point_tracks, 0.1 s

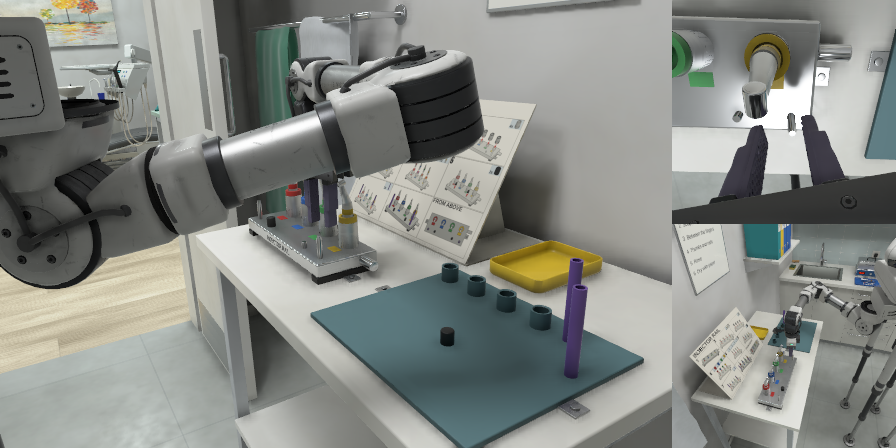R -23 -12 894, 5 95 32, 70 20 -69, 31. Base. Camera 370, -5 -95 -32
0: (317.0, 144.9, 0.855)
1: (311.1, 213.1, 0.911)
2: (331.6, 218.8, 0.877)
base: (0.000, 0.000, 0.000)

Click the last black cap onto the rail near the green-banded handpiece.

0: (334.7, 151.3, 0.813)
1: (327.4, 222.5, 0.869)
2: (349.6, 228.8, 0.834)
